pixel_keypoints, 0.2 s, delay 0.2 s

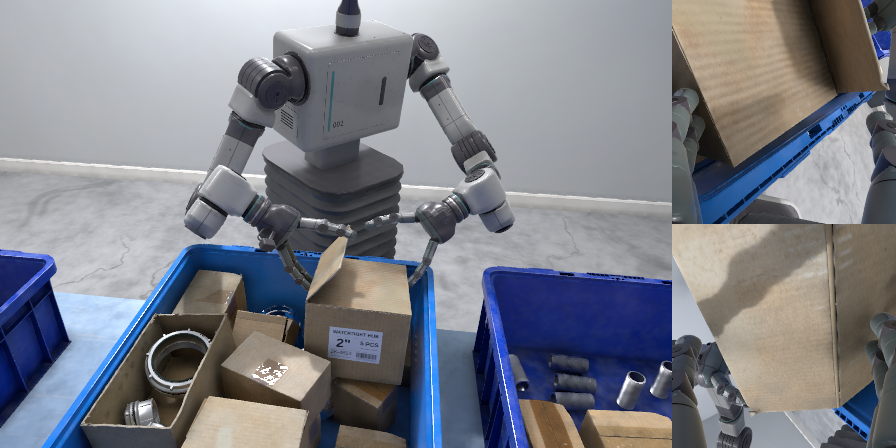R -20 67 1016, 80 57 18, -58 67 47, 126, tips 0 -75 146, 12 74 147, -12 74 147. L 117 60 1081, -82 57 -5, -57 -80 18, 126, tips 0 75 146, 12 -73 147, -12 -72 148. Camera 855, 1 -86 -50

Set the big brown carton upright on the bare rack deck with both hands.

R445498509517512514474585504 L593487517528496516569578521t500500500i500502500m500501500
